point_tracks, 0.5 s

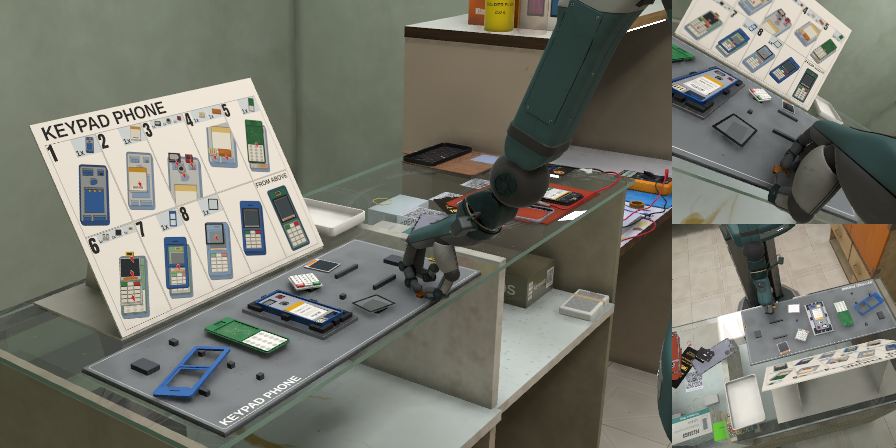R 123 104 1298, -15 95 27, -61 -30 73, 0, tips 17 34 107, 19 56 108, 7 43 74. Camera 534, -1 -94 -33
0: (436.6, 215.9, 1.266)
1: (426.0, 298.5, 1.290)
2: (416.3, 293.3, 1.305)
3: (0.017, 0.034, 0.107)
4: (0.019, 0.056, 0.108)
5: (0.007, 0.043, 0.074)

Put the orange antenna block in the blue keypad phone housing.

0: (436.4, 209.1, 1.262)
1: (425.7, 292.0, 1.287)
2: (416.1, 287.0, 1.301)
3: (0.018, 0.038, 0.105)
4: (0.020, 0.051, 0.107)
5: (0.007, 0.043, 0.070)
